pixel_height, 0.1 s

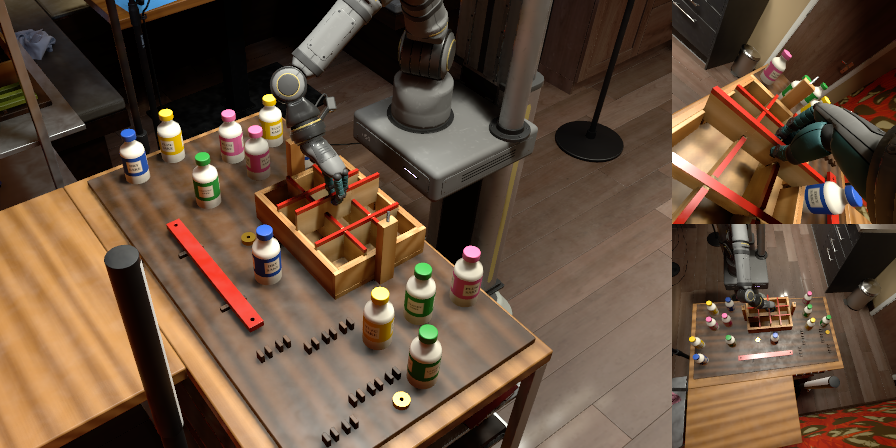R 2 859 998, 7 100 -2, 56 -5 -83, 2, tips 12 31 105, 20 46 106, 5 47 106. Base. Camera 977, 0 68 73, 100 0 0

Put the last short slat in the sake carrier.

R334205093500500500498t500507498i499496499m500496498 B500500500
